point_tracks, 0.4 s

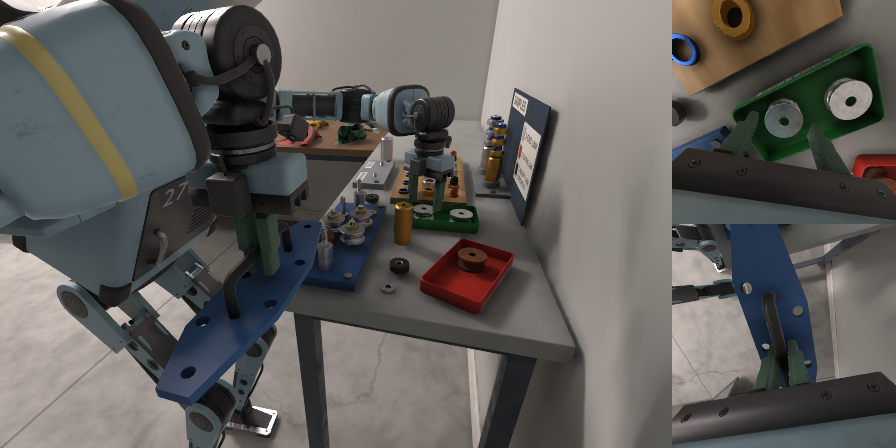R -84 42 380, 4 89 46, 96 10 -28, 12. L 218 -55 822, 3 90 44, 57 35 -74, 66. Base. Camera 374, -4 -89 -45
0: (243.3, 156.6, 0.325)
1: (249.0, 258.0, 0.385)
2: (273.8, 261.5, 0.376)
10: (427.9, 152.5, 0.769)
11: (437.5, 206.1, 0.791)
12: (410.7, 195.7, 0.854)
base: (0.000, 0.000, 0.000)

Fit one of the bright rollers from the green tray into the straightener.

0: (242.2, 151.8, 0.323)
1: (252.6, 254.9, 0.381)
2: (268.4, 257.1, 0.376)
10: (427.2, 156.5, 0.774)
11: (441.1, 205.4, 0.816)
12: (405.4, 203.1, 0.837)
